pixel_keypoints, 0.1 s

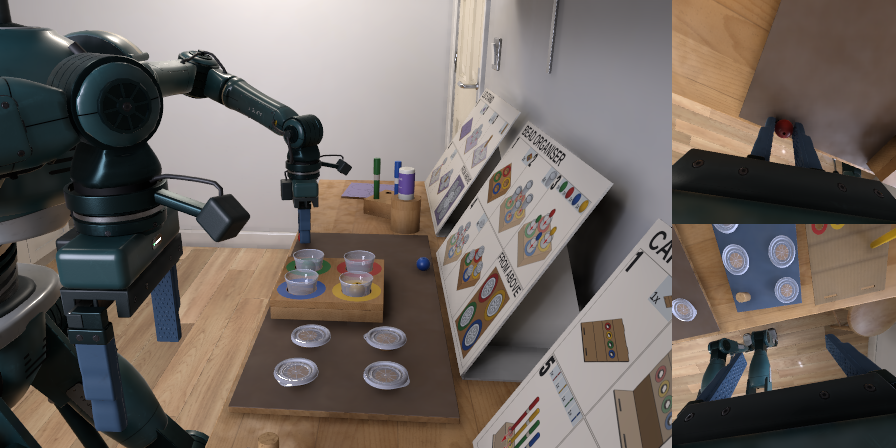R -154 113 470, 1 94 34, -7 34 -94, 110. L -64 21 1194, 0 95 33, 14 32 -94, 23. Base. Camera 1240, 0 -94 -33

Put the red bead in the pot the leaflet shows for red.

L467422497469512499467503495
